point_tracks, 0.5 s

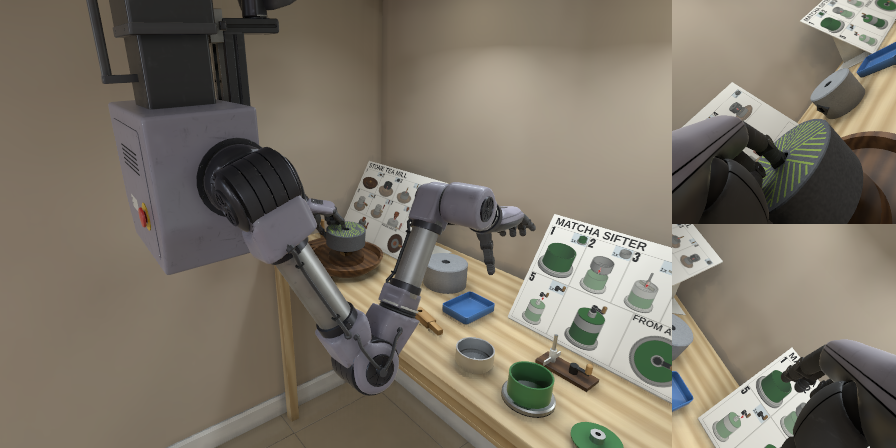R 342 54 938, 37 78 51, 51 -63 58, 96, tips 15 -12 123, 26 105 124, 5 106 125, -16 106 122, -40 102 103. L -6 29 1491, 38 82 44, -92 35 14, 30, tips 5 -17 123, 23 -78 126, 5 -45 63, -12 -43 55, -28 -40 51. Base. Camera 688, -3 -93 -36
0: (487.0, 202.8, 0.877)
1: (490.0, 267.6, 0.904)
2: (506.6, 230.9, 0.972)
3: (0.015, -0.012, 0.123)
4: (0.026, 0.105, 0.124)
5: (0.005, 0.106, 0.125)
6: (-0.016, 0.106, 0.122)
7: (-0.040, 0.102, 0.103)
10: (319.0, 201.6, 1.438)
11: (326.2, 234.4, 1.494)
12: (340.2, 229.1, 1.487)
13: (0.005, -0.017, 0.123)
14: (0.023, -0.078, 0.126)
15: (0.005, -0.045, 0.063)
16: (-0.012, -0.043, 0.055)
17: (-0.028, -0.040, 0.051)
base: (0.000, 0.000, 0.000)

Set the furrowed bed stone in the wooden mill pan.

0: (487.1, 202.5, 0.878)
1: (490.2, 267.3, 0.905)
2: (506.7, 230.4, 0.973)
10: (317.0, 207.8, 1.453)
11: (328.5, 239.2, 1.504)
12: (338.0, 234.9, 1.498)
13: (0.019, -0.062, 0.107)
14: (0.020, -0.036, 0.109)
15: (0.005, -0.045, 0.062)
16: (-0.012, -0.042, 0.056)
